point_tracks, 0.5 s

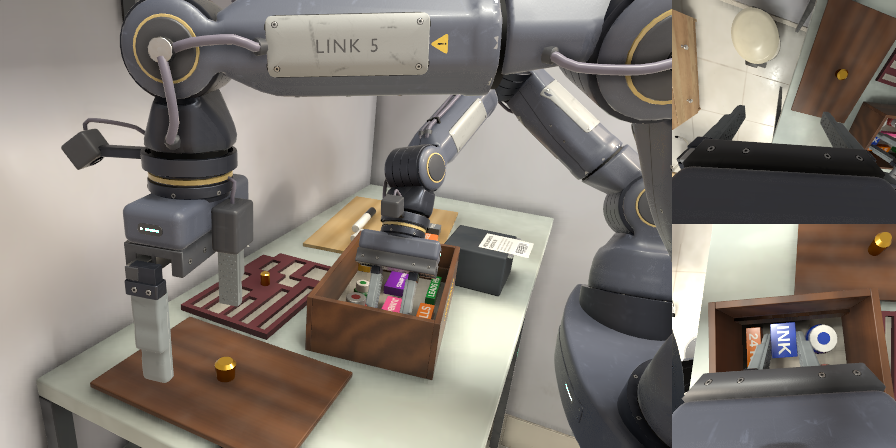R 69 135 707, -21 96 -17, -95 -16 27, 33. L -117 85 437, -5 93 35, 26 -33 91, 110. Base. Camera 416, 5 -93 -35
0: (401.0, 236.8, 0.728)
1: (403.9, 324.9, 0.700)
2: (366.2, 316.9, 0.714)
10: (191.0, 187.9, 0.395)
11: (231.7, 288.7, 0.496)
12: (153.1, 366.9, 0.378)
base: (0.000, 0.000, 0.000)

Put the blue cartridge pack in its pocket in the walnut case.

0: (402.0, 239.3, 0.728)
1: (402.7, 327.1, 0.700)
2: (367.2, 319.1, 0.713)
10: (191.2, 188.0, 0.395)
11: (231.7, 288.8, 0.496)
12: (153.0, 367.0, 0.378)
